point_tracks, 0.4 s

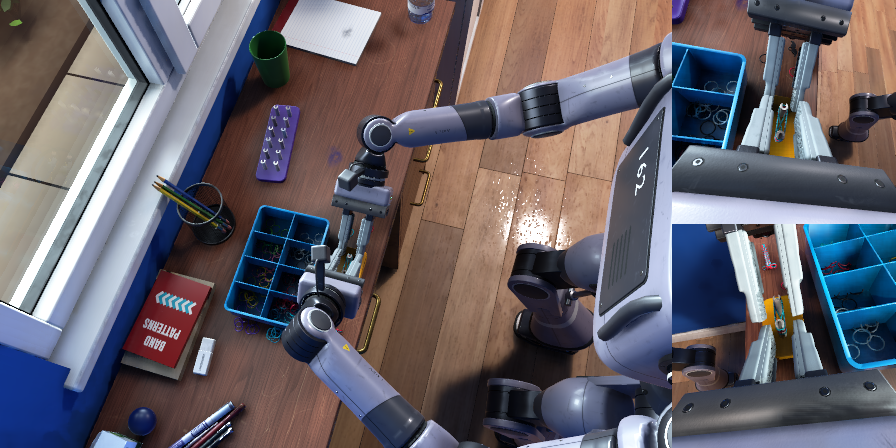R 27 46 1021, -20 96 20, -95 -24 19, 22. L 19 64 993, 28 -44 85, 95 24 -19, 26. Camera 1730, -8 -40 -91
0: (364.7, 183.2, 0.997)
1: (361.7, 252.1, 1.017)
2: (339.0, 246.1, 1.025)
10: (325.7, 298.8, 0.890)
11: (358.8, 263.6, 0.988)
12: (333.0, 256.9, 0.997)

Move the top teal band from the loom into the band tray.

0: (365.1, 184.7, 1.001)
1: (362.6, 253.0, 1.023)
2: (340.0, 247.2, 1.031)
10: (325.5, 299.7, 0.892)
11: (351.5, 262.1, 0.992)
12: (340.2, 259.2, 0.996)
